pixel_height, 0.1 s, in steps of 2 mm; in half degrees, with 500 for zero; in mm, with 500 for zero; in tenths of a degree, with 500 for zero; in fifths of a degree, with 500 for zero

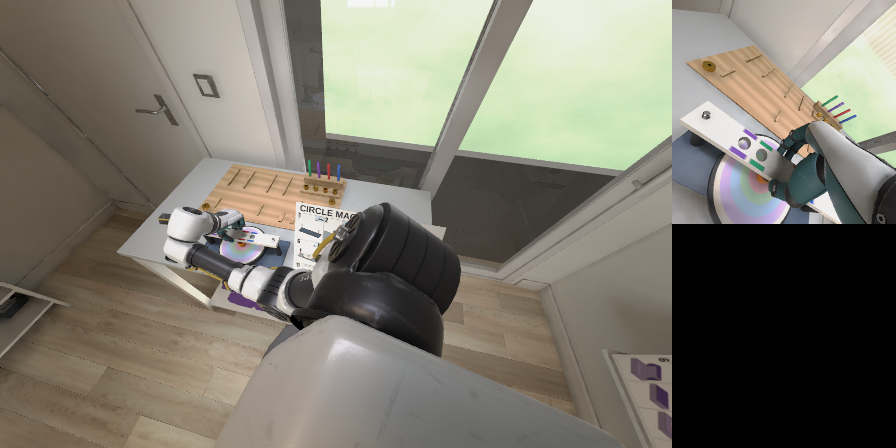R -350 638 439, 5 100 0, 19 -1 98, 34, tips 15 20 124, 24 69 126, 6 69 126, -10 43 56, -22 42 51. Base. Head -67 53. Camera 1549, 0 80 60, 100 0 0

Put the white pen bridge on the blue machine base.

R234233452500500500485t503526493i498486496m499488495r500500500l500500500 B500500500 E500500
